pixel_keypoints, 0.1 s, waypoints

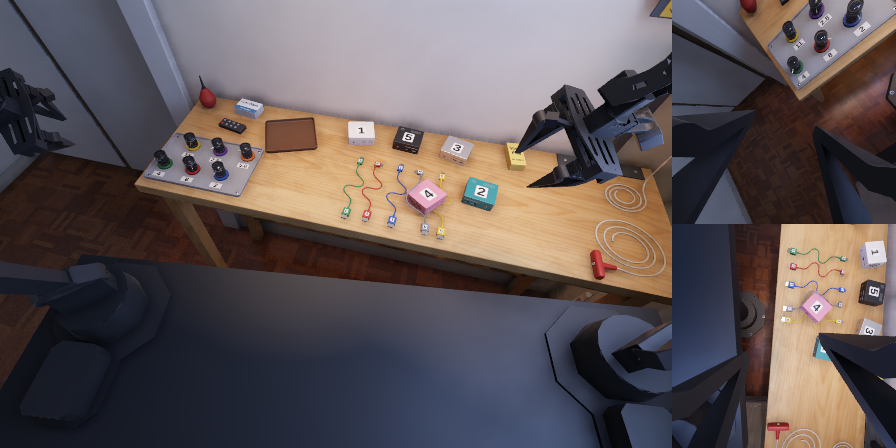R 319 -95 564, -35 39 85, -7 -92 40, 66. L -545 -185 683, 3 9 100, 38 92 -9, 56. Camera 695, 0 -57 -82

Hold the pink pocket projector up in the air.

R750335542689441524676381533 L205314537261382529257325531
